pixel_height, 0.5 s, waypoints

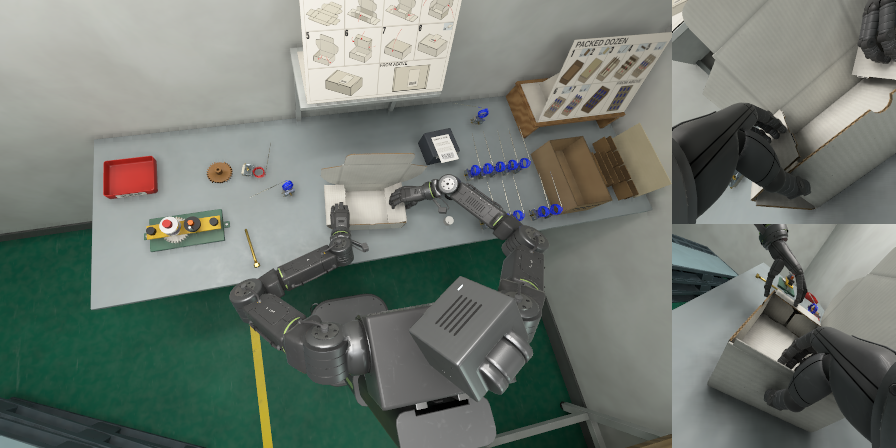R 339 1077 401, -23 96 -13, -97 -23 5, 34, tips 13 16 104, 18 61 105, 4 66 105, -11 66 102, -24 62 92. L 126 1056 343, 6 94 33, 2 33 -95, 65, tips 13 -1 104, 17 -78 105, 4 -78 105, -11 -78 102, -23 -79 90. Base. Camera 1133, 9 95 29, 100 -9 0

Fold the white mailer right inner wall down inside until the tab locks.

R398208029499497480475t500509499i500491500m500493500r500499500l500497500 L342219065495500499485t500500500i500500500m499523498r500500500l500500500 B500500500
